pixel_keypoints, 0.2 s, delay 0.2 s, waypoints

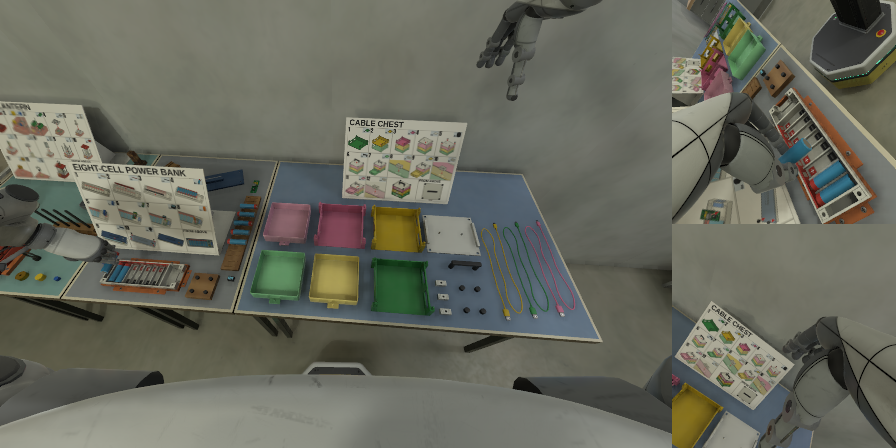R 301 -278 475, 0 57 82, 1 -82 57, 104, tips 9 -10 133, 25 112 135, 7 113 135, -11 113 131. L -674 109 751, -14 37 92, -98 -15 -9, 3, tips 17 -39 134, 17 -68 135, 7 -49 68, -11 -47 61. Base. Camera 790, 0 -57 -82

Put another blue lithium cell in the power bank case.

R701152500671303500648255500t500500500 L259551571284564561288566560t501485495i502515495m500500501r500500500 B500500500
